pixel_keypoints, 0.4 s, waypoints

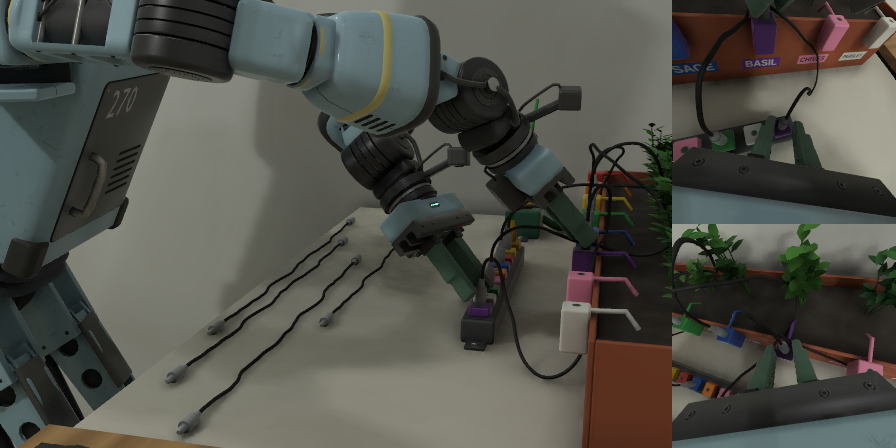R 275 7 1080, 66 69 30, 18 24 -95, 24. L 164 74 1135, 54 78 -33, -67 15 -73, 25. Base. Camera 386, 0 -98 -22

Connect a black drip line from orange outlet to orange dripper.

R636300496666432502686442504 L574358572590486589615480582 B500500500
